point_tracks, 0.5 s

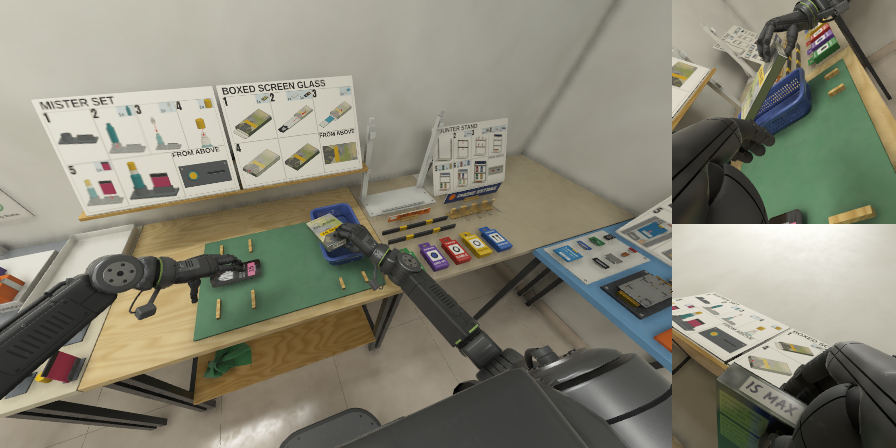R 8 43 664, -72 -3 70, -38 -82 -43, 15, tips 13 26 104, 17 54 105, 3 53 104, -10 52 101, -23 50 92. L -289 151 559, 13 62 77, -78 55 -31, 81, tips 13 23 96, 17 -101 97, 3 -101 98, -10 -102 95, -23 -98 78. Base. Camera 662, 0 -71 -71
0: (371.3, 241.1, 0.581)
1: (339.9, 242.1, 0.672)
2: (335.4, 232.8, 0.657)
3: (0.013, 0.026, 0.104)
4: (0.017, 0.054, 0.105)
5: (0.003, 0.053, 0.104)
6: (-0.010, 0.052, 0.101)
7: (-0.023, 0.050, 0.092)
10: (188.6, 259.6, 0.467)
11: (199.9, 296.6, 0.544)
12: (237.6, 271.2, 0.575)
13: (0.013, 0.023, 0.096)
14: (0.017, -0.101, 0.097)
15: (0.003, -0.101, 0.098)
16: (-0.010, -0.102, 0.095)
17: (-0.023, -0.098, 0.078)
base: (0.000, 0.000, 0.000)

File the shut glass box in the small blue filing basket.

0: (376.9, 228.7, 0.615)
1: (347.1, 227.8, 0.707)
2: (344.9, 222.4, 0.699)
3: (0.013, 0.042, 0.098)
4: (0.017, 0.042, 0.102)
5: (0.004, 0.047, 0.102)
6: (-0.010, 0.051, 0.101)
10: (188.6, 259.7, 0.467)
11: (199.9, 296.7, 0.544)
12: (237.7, 271.2, 0.575)
13: (0.013, 0.024, 0.095)
14: (0.017, -0.102, 0.097)
17: (-0.024, -0.099, 0.077)
